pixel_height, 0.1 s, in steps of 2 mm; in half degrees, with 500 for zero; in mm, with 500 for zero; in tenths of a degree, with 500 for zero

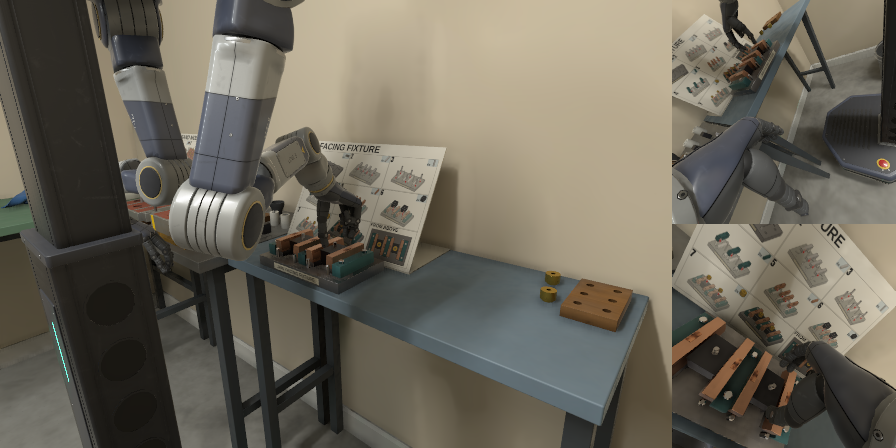R -10 294 855, -1 100 0, 68 1 73, 61, tips 15 9 125, 23 85 125, 6 85 126, -10 40 64, -22 39 57. L -480 366 887, 0 100 0, -100 0 -1, 96, tips 15 12 123, 21 -106 124, 4 -106 125, -13 -107 122, -28 -104 102. Base. Camera 1203, -1 30 96, 100 4 0

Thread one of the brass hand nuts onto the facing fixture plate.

R341227465500498500499i500500500m500500500r500500502l501500502 L140268419500500500500
